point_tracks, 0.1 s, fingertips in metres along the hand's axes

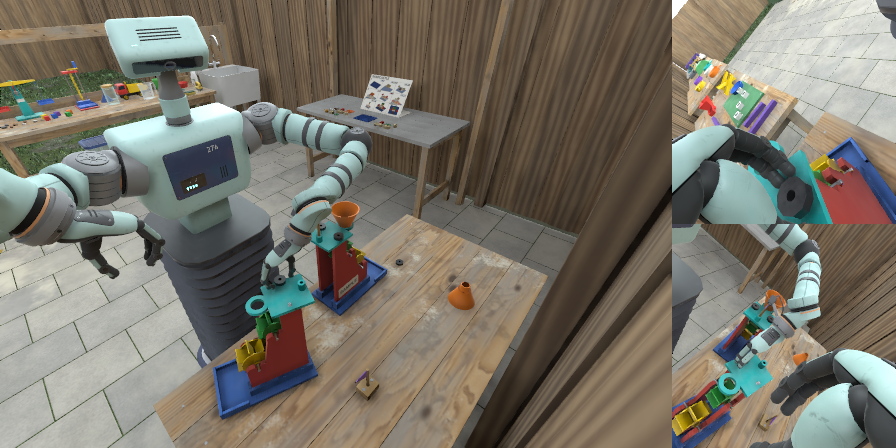R -295 57 454, -6 78 62, 75 -38 54, 34, tips 13 16 104, 20 63 105, 6 62 105. L -135 134 772, 3 81 59, 80 -37 47, 41, tips 13 -13 104, 20 -66 105, 5 -66 105. Base. Camera 867, -3 -81 -59
0: (95.5, 193.1, 0.379)
1: (109.2, 271.5, 0.440)
2: (150.2, 254.8, 0.469)
3 thumb: (0.013, 0.016, 0.104)
4 index: (0.020, 0.063, 0.105)
5 middle: (0.006, 0.062, 0.105)
10: (273.1, 239.6, 0.702)
11: (290.7, 272.2, 0.787)
12: (268.8, 283.3, 0.758)
13 thumb: (0.013, -0.013, 0.104)
14 index: (0.020, -0.066, 0.105)
15 middle: (0.005, -0.066, 0.105)
base: (0.000, 0.000, 0.000)

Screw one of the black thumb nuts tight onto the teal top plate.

0: (95.2, 193.1, 0.379)
1: (108.8, 271.5, 0.439)
2: (150.0, 254.8, 0.469)
10: (273.0, 239.1, 0.702)
11: (286.9, 269.7, 0.794)
12: (271.9, 285.7, 0.750)
13 thumb: (0.012, -0.013, 0.104)
